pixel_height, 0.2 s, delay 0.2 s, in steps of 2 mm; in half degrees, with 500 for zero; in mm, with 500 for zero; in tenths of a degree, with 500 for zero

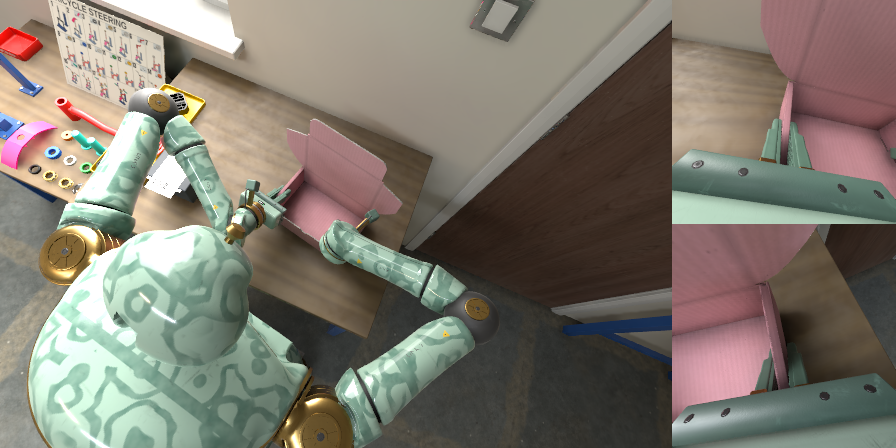R 141 836 297, 31 87 38, 82 -4 -57, 11. L -62 799 407, 50 46 73, 82 0 -57, 9. Base. Camera 1641, 9 93 37, 99 -10 0

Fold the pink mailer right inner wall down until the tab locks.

R354237395499501498499 L283191420500500500491 B500500500
